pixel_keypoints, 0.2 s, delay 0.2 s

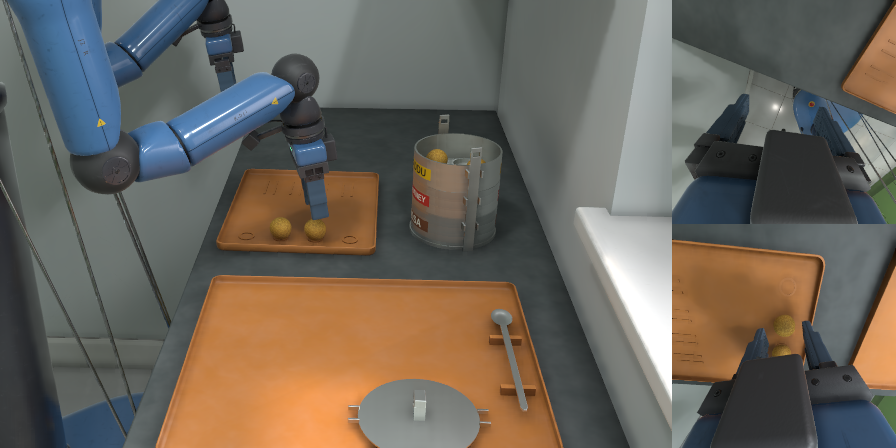R -34 -34 1397, 13 87 48, 21 44 -87, 50. L -222 -282 1714, 13 83 54, 13 53 -84, 94. Base. Camera 1494, 0 -89 -45

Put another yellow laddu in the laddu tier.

R469404513476485512483512513 L381215500 B500500500
